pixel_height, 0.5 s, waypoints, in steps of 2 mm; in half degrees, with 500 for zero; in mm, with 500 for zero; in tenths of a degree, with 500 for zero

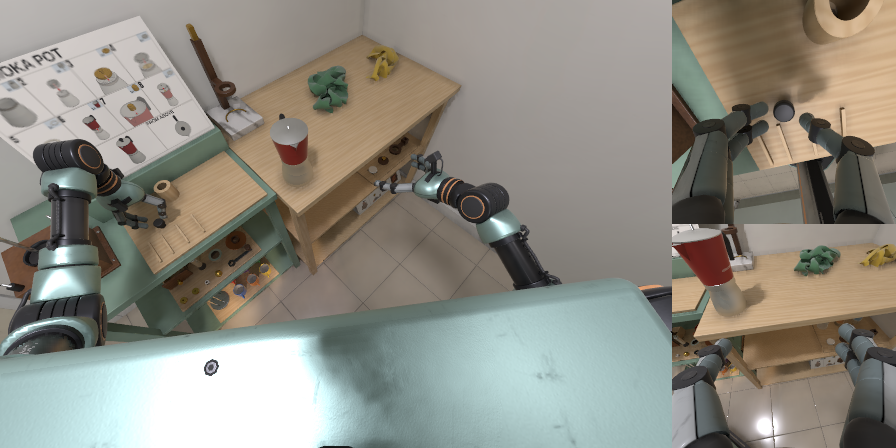R 169 513 431, -53 45 71, 80 1 60, 118, tips 0 -68 145, 12 67 146, -12 67 146. L -516 592 332, 1 100 0, 91 -1 42, 34, tips 0 26 146, 12 -25 147, -12 -25 147. Base. Camera 1430, 0 88 47, 100 0 0

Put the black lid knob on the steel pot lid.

R397171458500500500501t500499500i500500500m500500500 L158221407500499501499t500499499i500500500m500500500 B500500500
